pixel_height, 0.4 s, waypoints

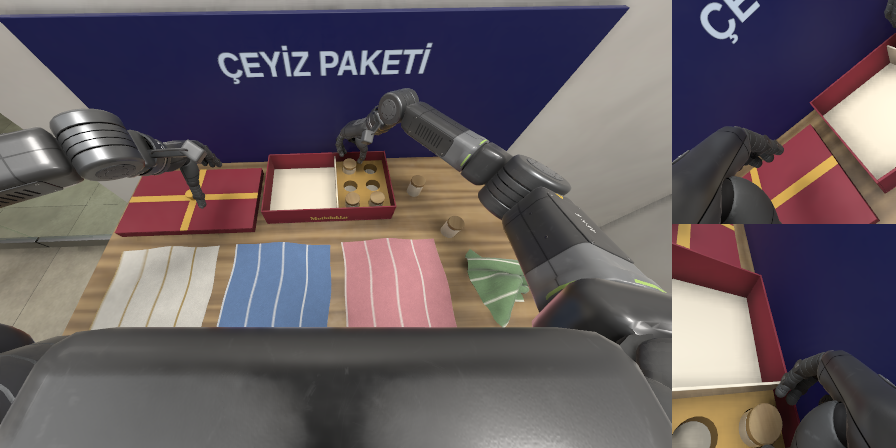R 49 513 535, 0 100 0, -82 0 57, 48, tips 15 15 124, 23 78 125, 6 78 126, -10 40 66, -21 39 59. L -292 402 336, 0 100 0, 0 0 -100, 96, tips 15 12 123, 21 -106 124, 4 -106 125, -13 -107 122, -28 -104 102. Base. Head 0 60. Camera 614, 0 87 49, 100 0 0

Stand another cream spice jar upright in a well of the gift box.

R357150132500500500516t500492500i500508500m500508500r500500500l500499499 L208181212500500500500 B499500500
